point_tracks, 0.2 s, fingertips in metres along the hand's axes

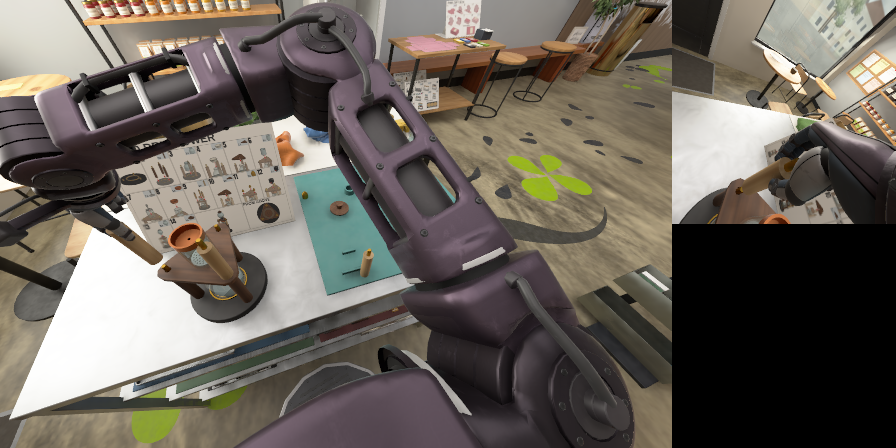R -347 13 360, 1 62 78, -89 -36 29, 18, tips 11 24 104, 19 54 105, 5 55 105, -9 36 47, -19 35 43. Base. Head -28 52. Camera 1396, 0 -62 -78
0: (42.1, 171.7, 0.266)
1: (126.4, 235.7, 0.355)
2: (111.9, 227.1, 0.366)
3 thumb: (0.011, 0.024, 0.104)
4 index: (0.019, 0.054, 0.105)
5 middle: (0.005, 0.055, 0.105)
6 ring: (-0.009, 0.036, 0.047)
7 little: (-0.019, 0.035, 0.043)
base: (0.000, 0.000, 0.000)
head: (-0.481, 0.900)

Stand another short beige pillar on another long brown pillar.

0: (42.2, 171.4, 0.266)
1: (123.6, 233.8, 0.357)
2: (114.7, 228.5, 0.364)
3 thumb: (0.013, 0.038, 0.100)
4 index: (0.019, 0.048, 0.103)
5 middle: (0.005, 0.047, 0.102)
6 ring: (-0.009, 0.035, 0.047)
7 little: (-0.018, 0.036, 0.043)
